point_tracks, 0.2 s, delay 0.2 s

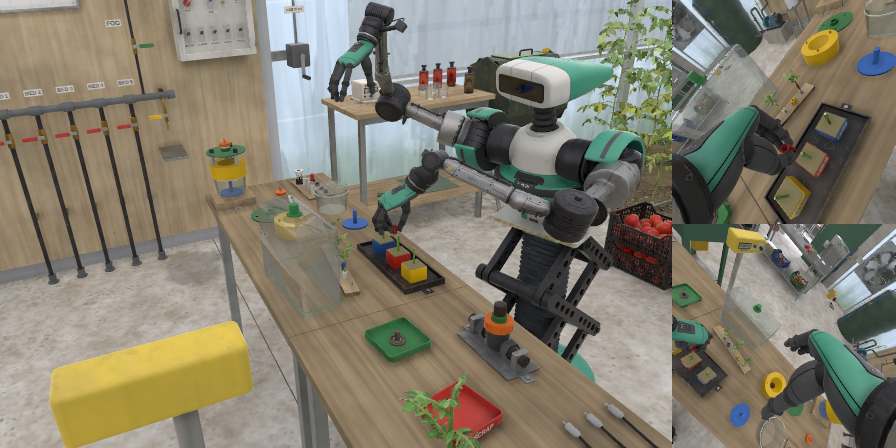R 56 -356 1481, 5 91 42, -78 30 -56, 96, tips 15 -12 123, 21 106 124, 4 106 125, -13 107 122, -28 104 102. L 155 7 1447, 7 87 49, 99 1 -15, 6, tips 14 -33 124, 22 -54 125, 4 -54 125, -12 -78 122, -28 -80 109. Base. Camera 743, -5 -91 -42
0: (354.0, 46.7, 1.431)
1: (371.3, 89.1, 1.513)
2: (339.2, 96.2, 1.449)
3: (0.015, -0.012, 0.123)
4: (0.021, 0.106, 0.124)
5: (0.004, 0.106, 0.125)
6: (-0.013, 0.107, 0.122)
7: (-0.028, 0.104, 0.102)
10: (392.4, 184.8, 1.388)
11: (397.9, 225.6, 1.445)
12: (388.3, 225.5, 1.449)
13: (0.014, -0.033, 0.124)
14: (0.022, -0.054, 0.125)
15: (0.004, -0.054, 0.125)
16: (-0.012, -0.078, 0.122)
17: (-0.028, -0.080, 0.109)
base: (0.000, 0.000, 0.000)

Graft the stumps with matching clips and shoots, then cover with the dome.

0: (353.9, 46.8, 1.431)
1: (371.3, 89.2, 1.513)
2: (339.1, 96.3, 1.449)
10: (395.5, 182.8, 1.397)
11: (400.5, 223.3, 1.453)
12: (393.1, 223.2, 1.457)
13: (0.015, -0.045, 0.121)
14: (0.021, -0.049, 0.123)
15: (0.004, -0.049, 0.123)
17: (-0.027, -0.079, 0.109)
